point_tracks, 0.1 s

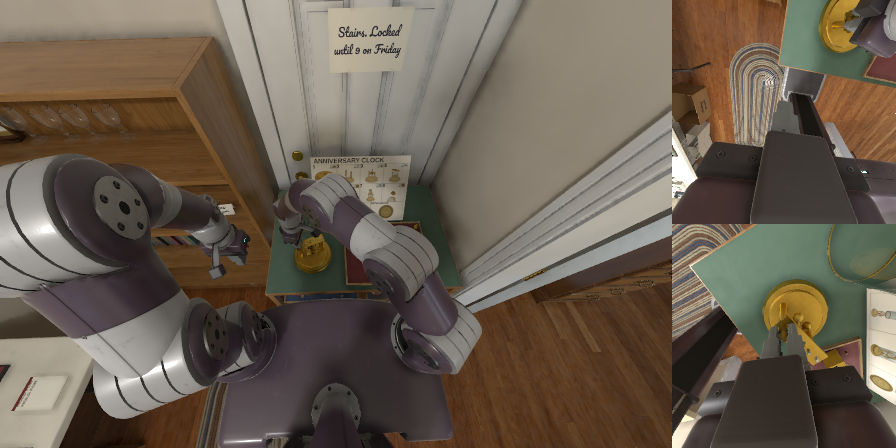R -143 71 847, 1 53 85, 19 -83 52, 13. L -265 98 625, 1 53 85, 100 -4 1, 0. Base. Camera 902, -1 -54 -84
0: (291.7, 225.2, 0.745)
1: (295.9, 245.6, 0.838)
2: (298.4, 237.9, 0.855)
10: (220.9, 237.7, 0.523)
11: (243.6, 258.1, 0.625)
12: (236.4, 258.3, 0.624)
base: (0.000, 0.000, 0.000)

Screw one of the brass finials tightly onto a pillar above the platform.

0: (291.8, 225.4, 0.746)
1: (294.8, 244.5, 0.842)
2: (299.8, 239.3, 0.853)
10: (220.9, 237.7, 0.523)
11: (243.7, 258.1, 0.625)
12: (236.4, 258.3, 0.624)
